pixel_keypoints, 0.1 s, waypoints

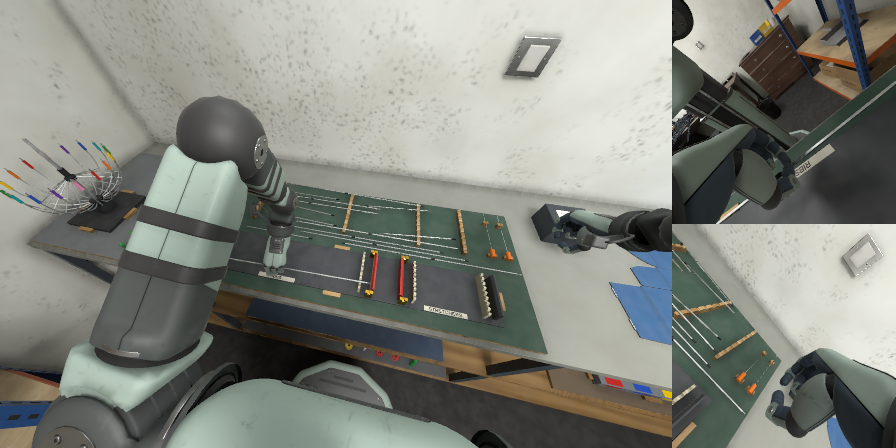R 481 40 486, -1 61 79, 21 -77 60, 3, tips 15 28 90, 15 51 92, 5 37 62, -9 34 56. L -172 121 628, -13 59 80, 8 -79 60, 0, tips 14 -32 91, 16 -44 92, 6 -36 59, -8 -34 52. Base. Head 12 52. Camera 627, 0 -62 -79

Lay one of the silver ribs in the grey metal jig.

R772469499722535494716517502t500500500i500500500m500500500r500500500 L433523477t500497499i500502499m500500501r500500500 B500500500 E501497
